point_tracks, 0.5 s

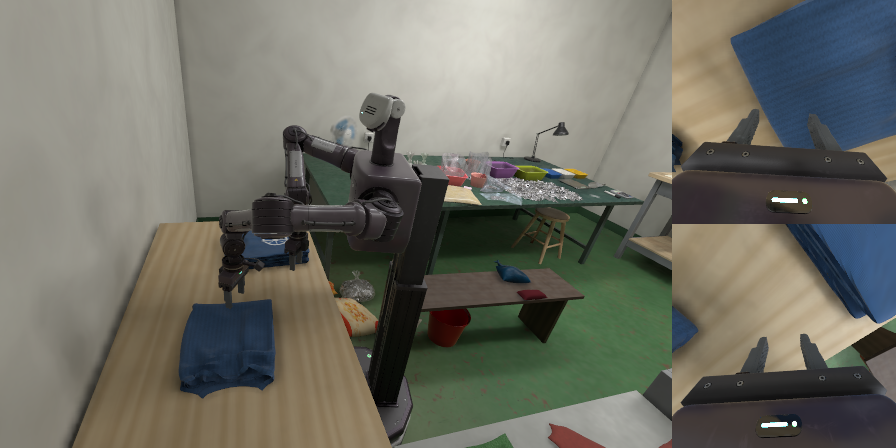R -158 156 1336, -9 88 46, 36 -40 84, 46. L -338 245 1142, -9 89 46, -25 42 -87, 70. Base. Camera 852, 9 -88 -46
0: (296.0, 236.3, 1.281)
1: (290.9, 267.1, 1.308)
2: (298.6, 258.6, 1.364)
10: (232.7, 266.5, 1.087)
11: (227.2, 304.5, 1.102)
12: (240.9, 288.2, 1.181)
base: (0.000, 0.000, 0.000)

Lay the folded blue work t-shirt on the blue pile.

0: (291.4, 237.9, 1.261)
1: (283.6, 268.7, 1.288)
2: (297.4, 261.6, 1.339)
10: (228.3, 266.3, 1.089)
11: (223.4, 304.7, 1.101)
12: (235.7, 288.4, 1.181)
